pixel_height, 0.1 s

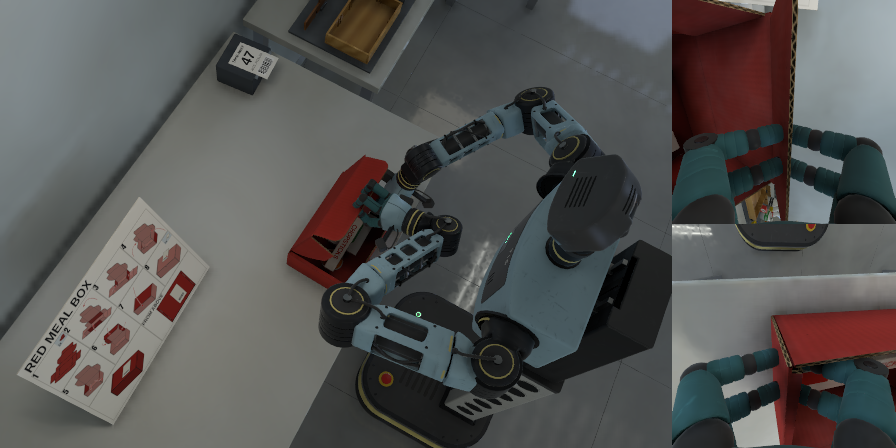R 294 1553 683, -26 96 -10, -47 -22 -86, 3, tips 19 -10 107, 19 10 108, -19 10 108, -19 -10 107. L 186 1328 604, -82 28 49, -24 -96 14, 0, tips 19 7 107, 19 -7 107, -19 -7 108, -19 6 107. Base. Camera 1594, 10 92 37, 99 -11 0

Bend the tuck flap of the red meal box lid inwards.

R382206038499500500497t500509494i500484484m500484485r500515488 L352196264500500501500t500491493i500515487m500515485r500486488 B500500500
